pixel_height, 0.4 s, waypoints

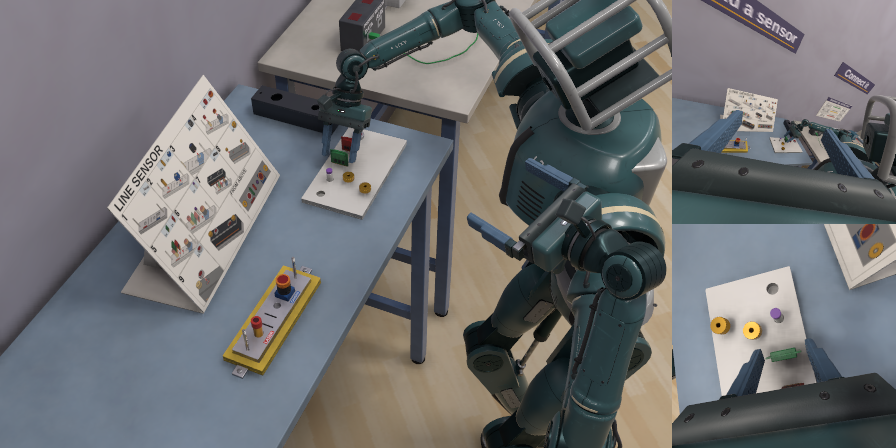R -67 1341 1505, -18 90 -40, -91 0 42, 58. L 187 856 862, -65 7 76, 73 -20 65, 110. Base. Camera 1388, -4 72 69, 100 6 0

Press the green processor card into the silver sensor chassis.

R338153047500500499475 L504194531 B499500500
